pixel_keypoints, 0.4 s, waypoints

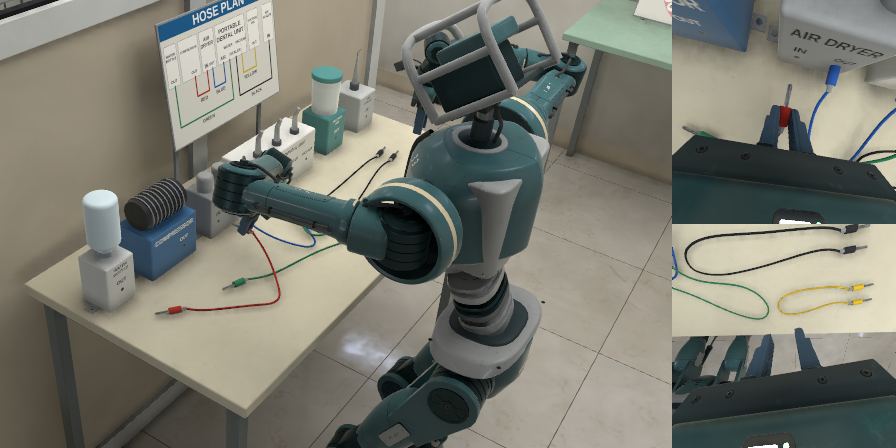R 207 -242 2029, -13 80 59, 35 -52 78, 31. L -209 7 1902, -37 64 67, 53 -45 72, 14. Base. Camera 1977, 8 -81 -57

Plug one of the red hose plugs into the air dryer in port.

R592287500 L423450512409497509404503514 B501500500
